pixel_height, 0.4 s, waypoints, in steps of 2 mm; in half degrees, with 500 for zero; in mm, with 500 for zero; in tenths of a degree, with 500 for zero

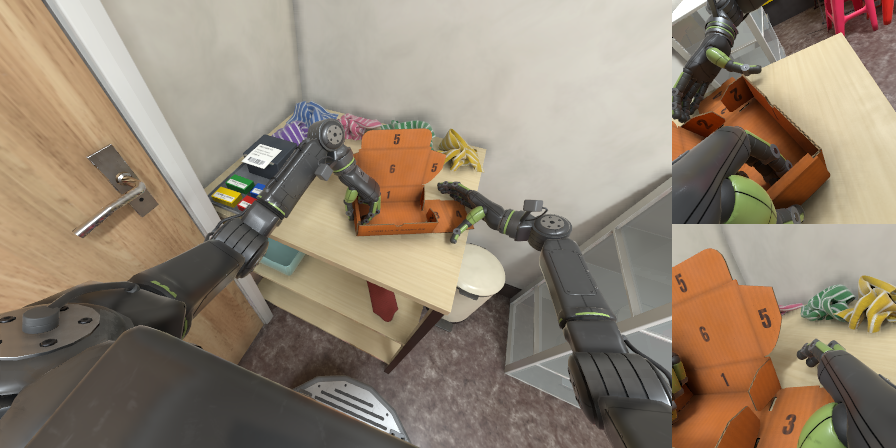R 274 508 443, -87 49 8, 2 -13 99, 96, tips 15 -36 107, 21 129 107, 4 130 108, -13 131 105, -30 123 85. L 58 514 432, -10 98 -14, -98 -7 20, 16, tips 16 -30 125, 24 -61 126, 6 -61 125, -10 -40 65, -21 -39 58. Base. Camera 1334, 0 78 62, 100 0 0

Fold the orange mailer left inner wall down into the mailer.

R429208413500491500500t500500500i500500500m500500500r500500500l499502498 L357216410500500500498t499499500i500501500m500500501l500500499 B500500500
